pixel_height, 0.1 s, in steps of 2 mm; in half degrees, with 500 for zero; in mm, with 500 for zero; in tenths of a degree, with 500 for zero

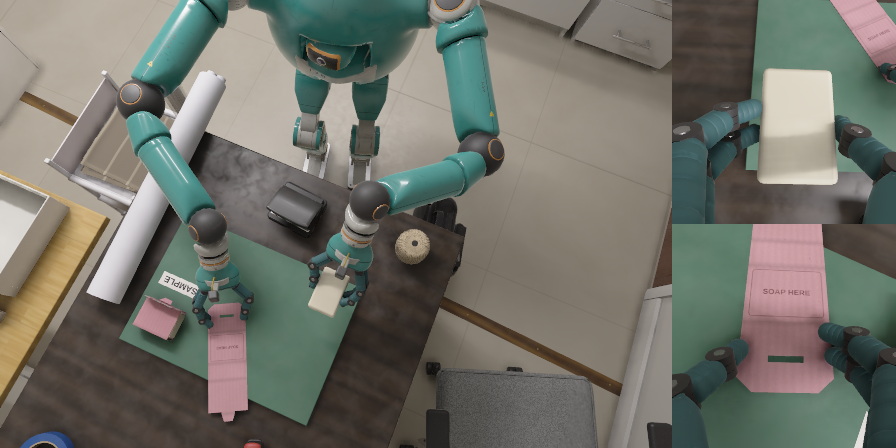R -235 1055 83, 4 73 -69, -99 -8 -13, 60, tips 0 -38 146, 12 35 146, -12 42 147. L 6 956 126, -26 78 -58, -91 1 41, 53, tips 0 46 145, 12 -25 146, -12 -24 146. Base. Camera 1919, 1 96 27, 100 -1 0

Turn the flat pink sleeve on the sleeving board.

R227310431502481500499t500500500i500502500m500494500 L334291482500500500485t500488499i500509498m500510497 B500500500
